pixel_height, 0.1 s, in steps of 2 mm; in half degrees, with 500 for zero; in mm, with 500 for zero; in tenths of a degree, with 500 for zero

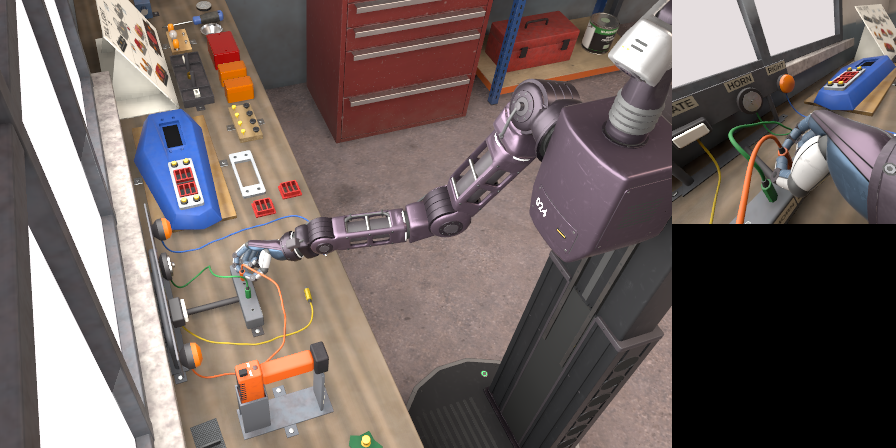R -169 1130 829, -57 55 -61, -73 -1 68, 2, tips 14 28 90, 15 49 91, 6 38 53, -9 36 47, -18 35 43. Base. Camera 2039, 3 75 66, 100 -3 0

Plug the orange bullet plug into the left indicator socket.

R240276452496500498498t501506497i501493497m500500500r500499500l500500500 B500500500
